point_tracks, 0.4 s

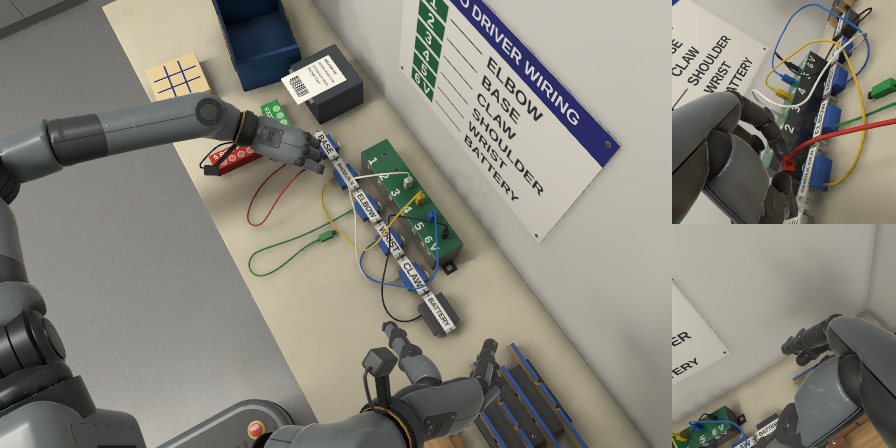R 121 140 611, 5 -42 91, 96 27 7, 96, tips 17 -13 122, 29 106 124, 6 107 125, -18 107 121. L -42 -116 1007, 54 16 82, -79 -23 57, 1, tips 16 -34 107, 25 -58 109, 6 -45 64, -13 -42 57. Camera 949, -6 -39 -92
0: (455.4, 420.6, 0.502)
1: (391.5, 330.2, 0.607)
2: (485.6, 355.0, 0.615)
3: (0.017, -0.013, 0.122)
4: (0.029, 0.106, 0.124)
5: (0.006, 0.107, 0.125)
6: (-0.018, 0.107, 0.121)
10: (273.0, 144.8, 0.908)
11: (308.9, 161.7, 1.012)
12: (317.2, 163.4, 1.001)
13: (0.016, -0.034, 0.107)
14: (0.025, -0.058, 0.109)
15: (0.006, -0.045, 0.064)
16: (-0.013, -0.042, 0.057)

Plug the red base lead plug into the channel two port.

0: (455.4, 420.6, 0.502)
1: (391.5, 330.1, 0.607)
2: (485.6, 355.0, 0.615)
10: (291.1, 113.2, 0.861)
11: (319.9, 150.1, 0.963)
12: (329.6, 148.1, 0.954)
13: (0.021, -0.053, 0.097)
14: (0.024, -0.039, 0.097)
